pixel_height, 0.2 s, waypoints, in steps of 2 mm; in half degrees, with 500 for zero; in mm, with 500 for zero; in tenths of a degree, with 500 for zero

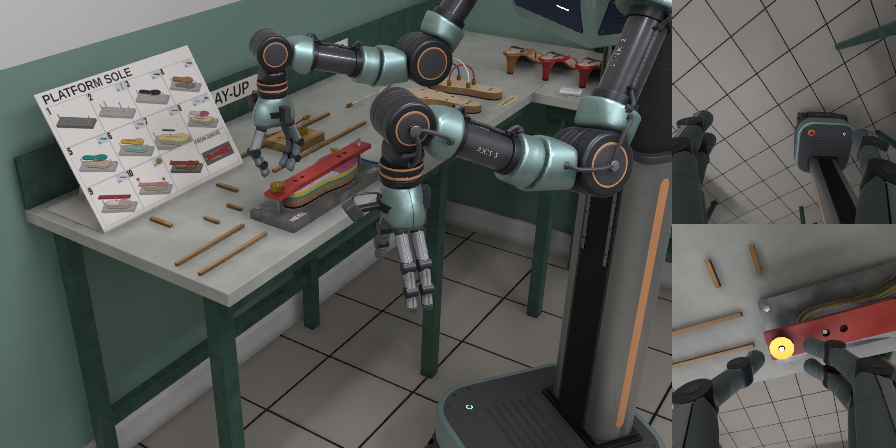R -130 660 1497, -1 100 0, 75 1 66, 36, tips 0 -27 146, 12 26 146, -12 27 147. L 80 613 999, 0 100 0, -31 0 95, 126, tips 0 75 145, 12 -74 147, -12 -74 147. Base. Camera 1584, -1 47 88, 100 2 0

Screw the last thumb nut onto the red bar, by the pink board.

R278154464500473500502t500500500i500501500m500501500 L398272486500500500500
